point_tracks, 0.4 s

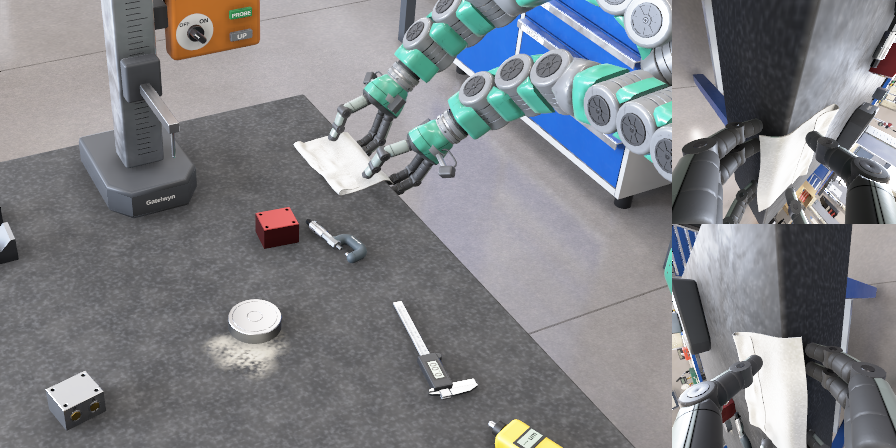R 20 -156 2074, -66 74 15, 60 39 69, 46, tips 0 -32 146, 12 31 147, -12 31 147. L 80 -83 1981, -77 55 32, -55 -32 -77, 47, tips 0 32 146, 12 -31 147, -12 -32 147. Camera 1115, 4 -80 -60
0: (387.3, 92.8, 2.055)
1: (334.8, 132.9, 2.051)
2: (355.7, 148.3, 2.097)
3: (0.000, -0.032, 0.146)
4: (0.012, 0.031, 0.147)
5: (-0.012, 0.031, 0.147)
10: (432.2, 139.3, 1.942)
11: (369.6, 170.8, 1.955)
12: (388.8, 183.7, 2.007)
13: (0.000, 0.032, 0.146)
14: (0.012, -0.031, 0.147)
15: (-0.012, -0.032, 0.147)

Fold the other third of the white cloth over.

0: (389.2, 90.2, 2.054)
1: (339.4, 132.3, 2.055)
2: (355.0, 143.9, 2.090)
3: (0.000, -0.023, 0.146)
4: (0.012, 0.023, 0.147)
5: (-0.012, 0.021, 0.147)
10: (434.1, 137.0, 1.942)
11: (373.7, 170.1, 1.961)
12: (388.4, 180.0, 2.000)
13: (0.000, 0.024, 0.146)
14: (0.012, -0.022, 0.147)
15: (-0.012, -0.024, 0.147)
